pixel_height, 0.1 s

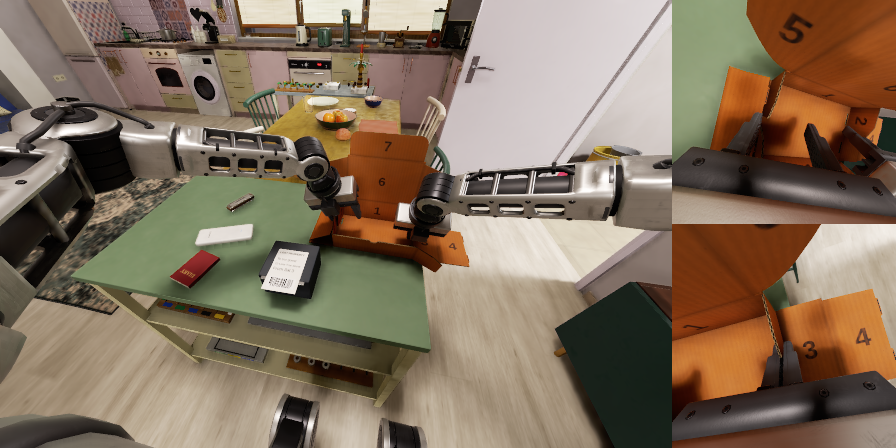R 199 416 409, 11 90 42, 97 0 -25, 2. L 23 373 438, 34 89 31, 94 -29 -19, 59. Base. Camera 433, 0 68 73, 100 0 0

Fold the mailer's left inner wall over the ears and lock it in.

R410240000497501500498 L344215051513497513500 B500500500
